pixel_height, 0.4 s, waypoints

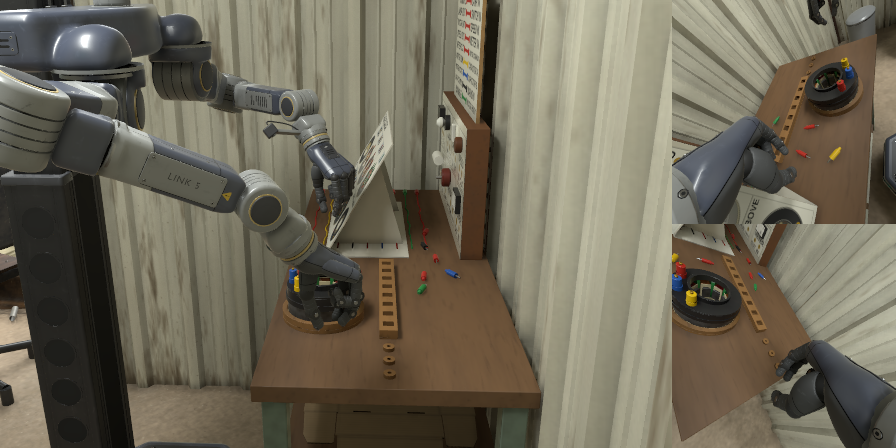R -16 465 903, 0 100 0, 85 0 53, 21, tips 15 29 124, 24 65 125, 6 65 125, -10 40 66, -21 39 60. L -18 445 1370, 0 100 0, -66 0 75, 10, tips 15 -29 125, 15 -65 126, 6 -43 74, -10 -40 66, -21 -39 60. Base. Camera 583, 0 33 94, 100 1 0

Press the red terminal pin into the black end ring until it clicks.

done
